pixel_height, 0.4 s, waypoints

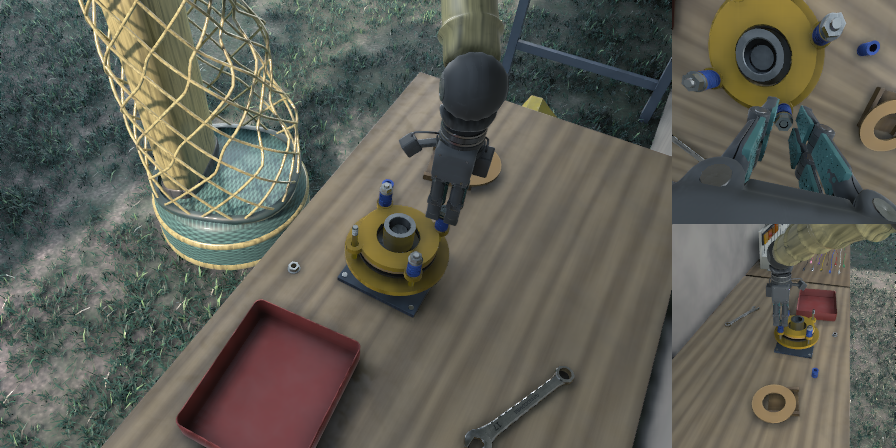R 176 663 589, 0 100 1, 38 -1 92, 25. Camera 815, 0 77 64, 100 0 0

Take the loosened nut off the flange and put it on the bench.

R445204152500576501475
